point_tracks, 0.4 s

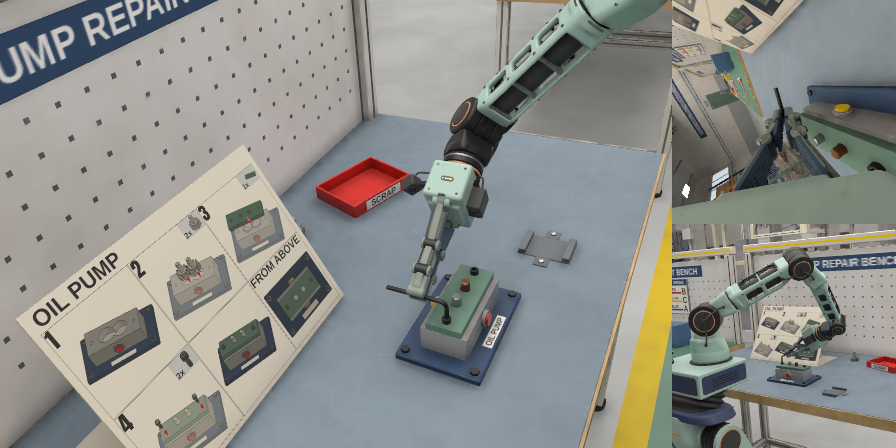R 121 88 894, -37 87 -32, 33 44 83, 5. Base. Camera 702, -11 -81 -57
0: (445.4, 211.8, 0.932)
1: (417.4, 281.2, 0.883)
2: (421.3, 287.6, 0.904)
base: (0.000, 0.000, 0.000)

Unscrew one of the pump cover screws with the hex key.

0: (445.7, 212.6, 0.932)
1: (416.4, 280.3, 0.877)
2: (422.7, 290.4, 0.912)
